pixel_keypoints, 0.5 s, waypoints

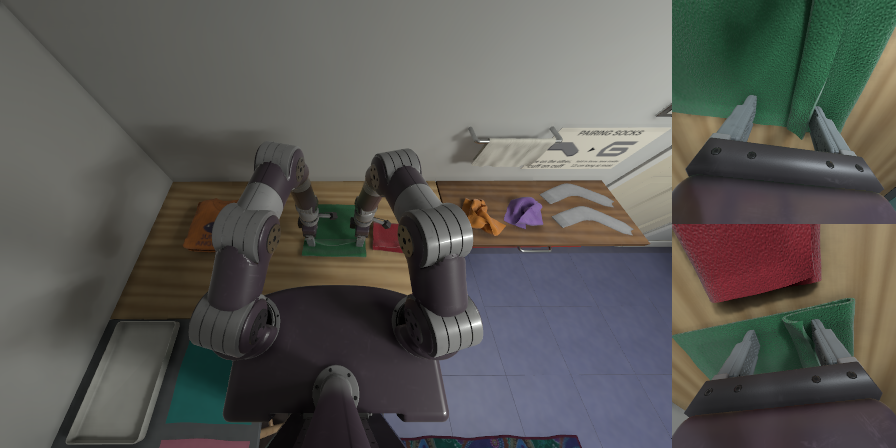R 99 46 932, 0 49 87, -9 87 -49, 74. L -96 46 933, 0 51 86, -8 86 -50, 74. Base. Head 0 60. Camera 1658, 0 -50 -87

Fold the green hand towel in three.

R527480514524489512523518513 L474479514476518513479489512
